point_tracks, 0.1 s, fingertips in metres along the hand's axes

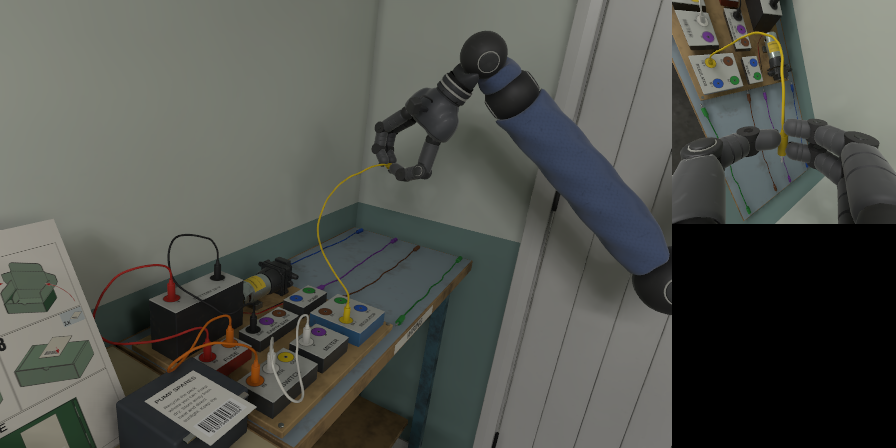R 103 -113 903, -55 65 52, -47 -76 45, 3, tips 0 -15 158, 15 9 160, -15 13 160. Base. Camera 1304, 8 -94 -33
0: (426.7, 119.8, 0.841)
1: (390.1, 170.4, 0.897)
2: (383.9, 162.2, 0.908)
3 thumb: (0.000, -0.015, 0.158)
4 index: (0.015, 0.009, 0.160)
5 middle: (-0.015, 0.013, 0.160)
base: (0.000, 0.000, 0.000)

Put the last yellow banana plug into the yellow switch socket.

0: (440.7, 108.5, 0.794)
1: (397.7, 160.1, 0.850)
2: (392.6, 152.5, 0.859)
3 thumb: (0.000, -0.010, 0.155)
4 index: (0.015, 0.003, 0.157)
5 middle: (-0.015, 0.008, 0.157)
